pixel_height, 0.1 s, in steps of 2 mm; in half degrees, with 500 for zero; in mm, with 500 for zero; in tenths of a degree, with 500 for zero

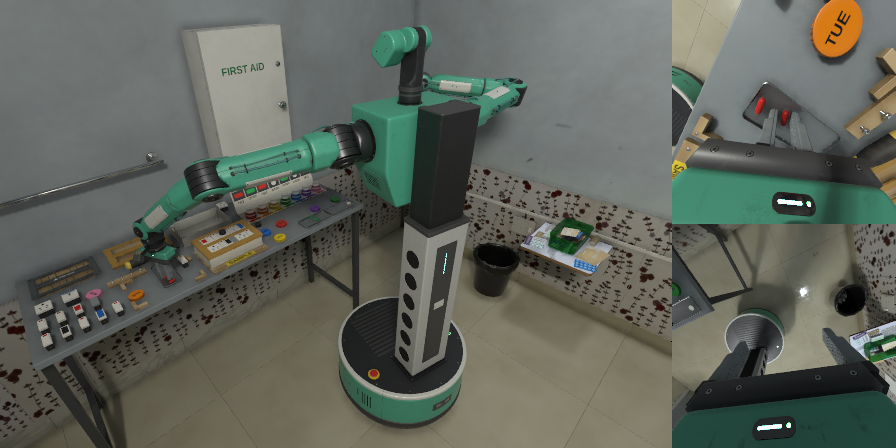R 365 529 1668, 0 100 1, 87 0 49, 110. L -640 829 1021, 0 100 0, -94 0 35, 19. Base. Camera 1605, -2 53 85, 100 3 0

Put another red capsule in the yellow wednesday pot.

R418128538500500500500 L165274388500500500500 B500500500
